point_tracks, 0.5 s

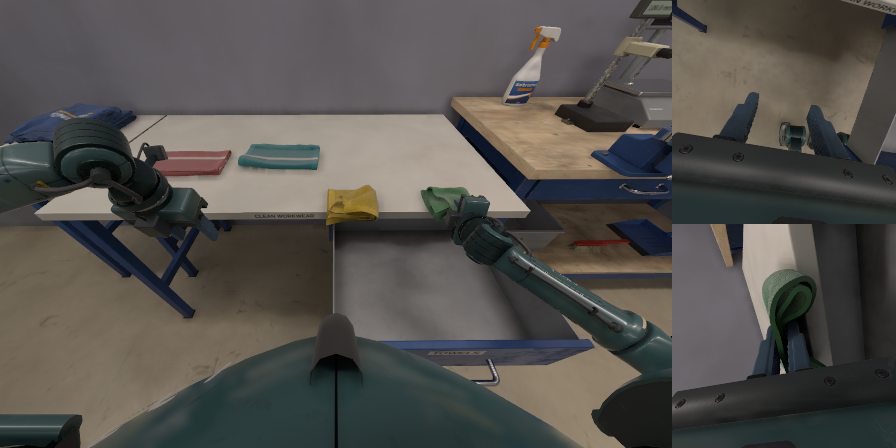R 327 -47 600, 23 -41 88, -1 91 42, 10. L -276 19 442, 0 48 88, 100 2 -1, 57. Base. Head 0 46. Camera 1254, 0 -70 -72
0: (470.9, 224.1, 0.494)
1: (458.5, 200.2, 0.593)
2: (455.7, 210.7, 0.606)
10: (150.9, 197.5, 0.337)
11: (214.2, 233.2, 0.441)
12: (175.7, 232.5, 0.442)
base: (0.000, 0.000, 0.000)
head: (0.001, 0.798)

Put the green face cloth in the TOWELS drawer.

0: (507.4, 225.0, 0.428)
1: (484.3, 203.9, 0.535)
2: (482.0, 214.2, 0.543)
10: (150.8, 197.5, 0.336)
11: (214.2, 233.2, 0.441)
12: (175.7, 232.5, 0.442)
head: (-0.001, 0.798)
